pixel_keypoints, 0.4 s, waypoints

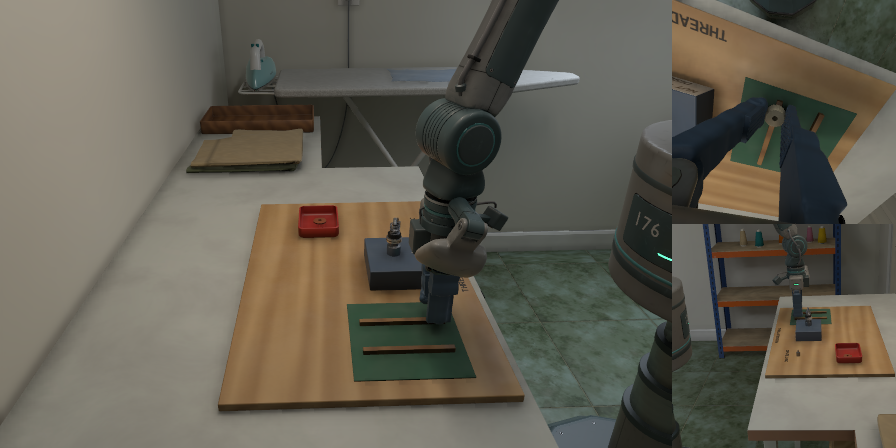R 139 120 726, 0 90 44, 6 44 -89, 22. Camera 472, -1 -89 -45

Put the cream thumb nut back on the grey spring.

R602459505590574491599584521
